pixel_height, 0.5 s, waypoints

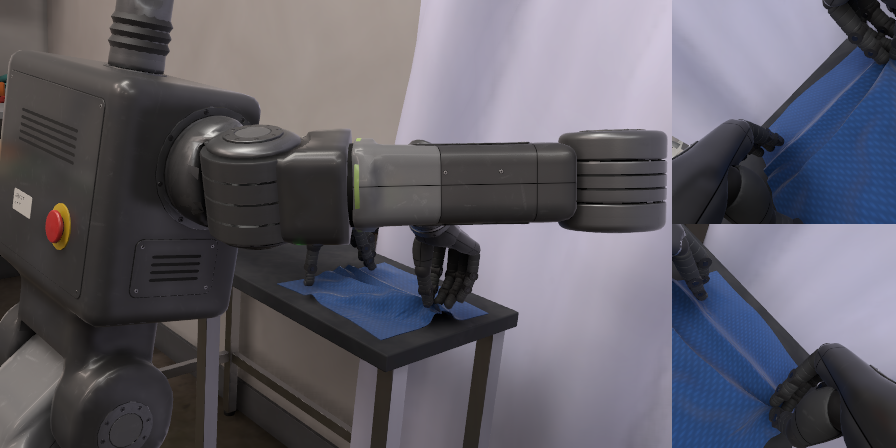R 167 410 1064, 0 100 0, 60 0 80, 0, tips 16 37 123, 21 50 125, 5 49 124, -12 47 122, -28 49 109. L 34 425 1191, 11 99 10, -87 15 -47, 96, tips 16 6 123, 21 -104 125, 4 -107 126, -13 -106 121, -28 -103 103. Base. Camera 445, 2 28 96, 100 -7 0

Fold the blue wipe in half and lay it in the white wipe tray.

R431295035499500501500t501511496i499491497m500499499l500500500 L333271018499500501500t503506498i500499500m500500500r500500500l500498500 B500500500
